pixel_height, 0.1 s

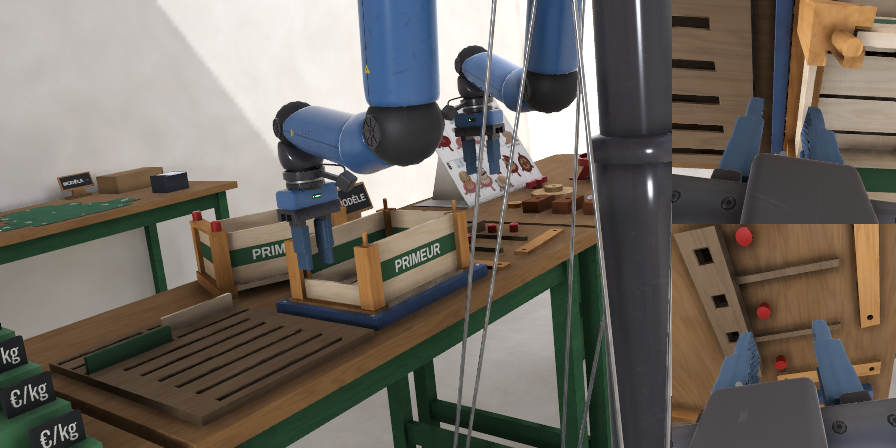R 290 235 1624, 0 100 0, 74 0 -67, 46. L -71 292 1222, 0 100 1, 77 0 64, 34. Base. Camera 383, -2 19 98, 99 13 0

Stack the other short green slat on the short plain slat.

R482167149 L285249115500525500500 B500500500
